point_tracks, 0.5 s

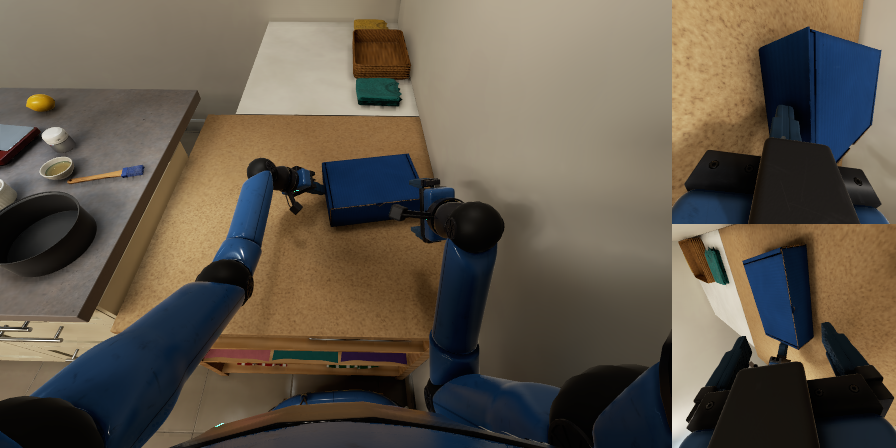R 180 -39 654, -10 -20 98, 9 97 20, 94. L -48 -107 924, 63 10 77, 77 -24 -59, 0. Base. Head -3 54. Camera 752, 0 -58 -81
0: (441.4, 214.3, 0.537)
1: (415.9, 179.3, 0.642)
2: (417.8, 230.3, 0.665)
10: (291.2, 180.6, 0.832)
11: (322.1, 187.8, 0.919)
12: (317.3, 189.8, 0.930)
base: (0.000, 0.000, 0.000)
head: (-0.049, 0.950)

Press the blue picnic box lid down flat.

0: (441.4, 214.4, 0.536)
1: (415.9, 179.3, 0.642)
2: (417.8, 230.3, 0.665)
10: (276.4, 181.2, 0.803)
11: (310.1, 187.6, 0.890)
12: (302.5, 190.6, 0.907)
